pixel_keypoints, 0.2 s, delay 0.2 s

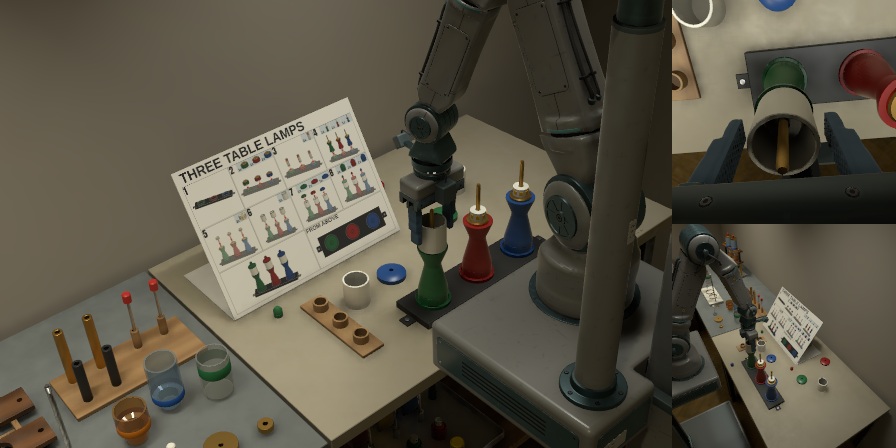R 172 9 1603, 7 82 57, 79 -39 47, 65. Base. Camera 1899, -7 -82 -57

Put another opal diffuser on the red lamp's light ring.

R591386486572489485610460487 B500500500
